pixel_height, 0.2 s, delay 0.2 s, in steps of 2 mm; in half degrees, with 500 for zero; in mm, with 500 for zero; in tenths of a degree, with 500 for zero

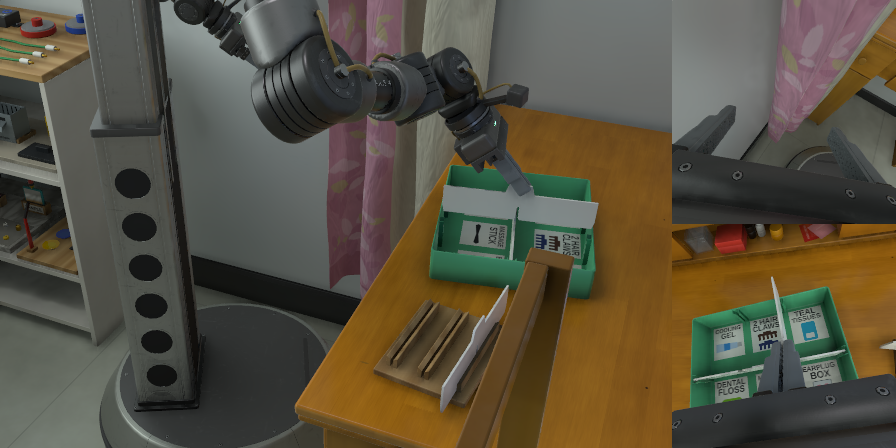R 283 636 1089, 63 77 -14, -22 0 -98, 2. L -139 695 1736, 77 64 2, 1 2 -100, 110. Base. Camera 1526, 0 54 84, 100 0 0

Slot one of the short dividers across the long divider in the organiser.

R518201430500500500498 L272059416 B500500500
